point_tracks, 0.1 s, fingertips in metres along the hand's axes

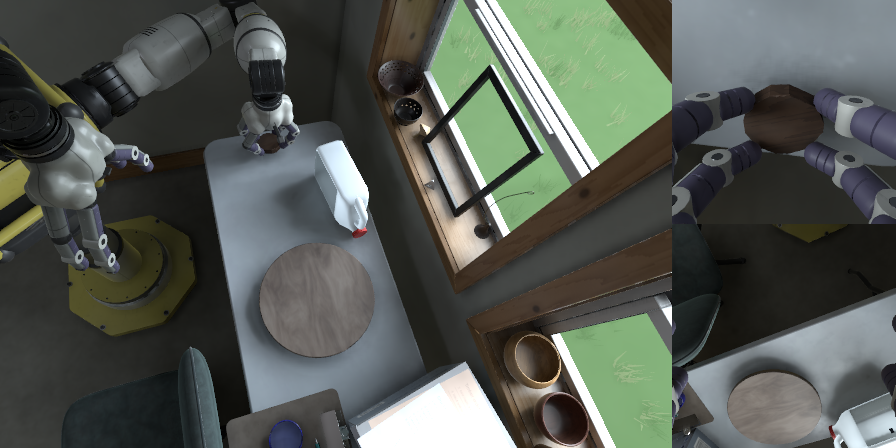R -456 -29 791, -9 40 91, 9 -91 41, 202, tips 29 -117 235, 29 116 235, -29 116 235, -29 -116 235. L -231 -288 1325, -15 28 95, -91 34 -25, 54, tips 30 40 234, 29 -40 234, -29 -35 233, -29 34 233. Camera 1177, 9 -40 -91
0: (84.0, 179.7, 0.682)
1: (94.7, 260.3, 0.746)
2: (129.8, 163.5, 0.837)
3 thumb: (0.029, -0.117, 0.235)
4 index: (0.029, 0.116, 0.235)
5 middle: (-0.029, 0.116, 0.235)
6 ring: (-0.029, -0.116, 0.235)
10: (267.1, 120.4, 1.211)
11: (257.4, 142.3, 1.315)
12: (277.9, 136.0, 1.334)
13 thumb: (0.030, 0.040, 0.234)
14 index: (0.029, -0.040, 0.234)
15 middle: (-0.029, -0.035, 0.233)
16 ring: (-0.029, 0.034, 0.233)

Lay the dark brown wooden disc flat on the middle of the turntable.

0: (83.9, 179.7, 0.682)
1: (94.7, 260.2, 0.746)
2: (129.8, 163.5, 0.837)
10: (267.3, 121.3, 1.208)
11: (259.6, 142.6, 1.314)
12: (276.0, 137.5, 1.329)
13 thumb: (0.030, 0.028, 0.230)
14 index: (0.029, -0.023, 0.229)
15 middle: (-0.029, -0.024, 0.230)
16 ring: (-0.029, 0.024, 0.230)
